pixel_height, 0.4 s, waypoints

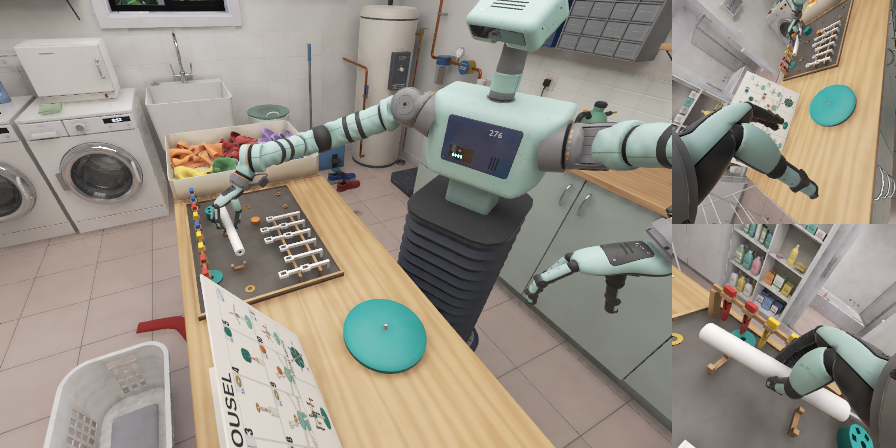R -285 551 707, 7 96 -28, -88 -7 -47, 19, tips 12 24 104, 18 55 106, 3 55 105. L 331 338 286, 0 100 -1, 97 0 -22, 81, tips 13 10 103, 18 -89 104, 3 -90 105. Base. Camera 647, 1 60 80, 100 -2 0

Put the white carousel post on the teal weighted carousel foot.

R249221149513464544485t503523491i499483494m500492497 L571299309t500500500 B500500500
